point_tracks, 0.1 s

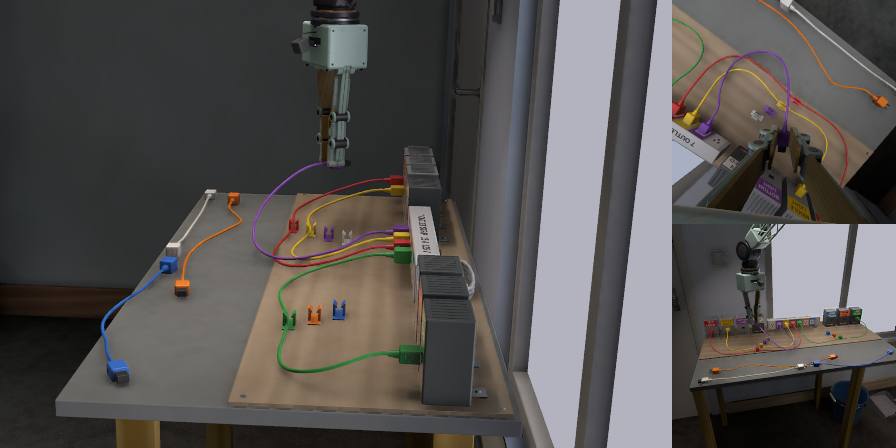R -7 -136 1862, -2 96 27, -43 -25 87, 21. Base. Camera 1330, 3 -96 -27
0: (332.5, 87.7, 1.830)
1: (335.8, 153.3, 1.844)
2: (326.6, 149.2, 1.880)
base: (0.000, 0.000, 0.000)

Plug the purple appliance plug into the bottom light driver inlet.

0: (355.1, 88.2, 1.863)
1: (356.5, 151.5, 1.886)
2: (353.5, 149.4, 1.905)
base: (0.000, 0.000, -0.001)
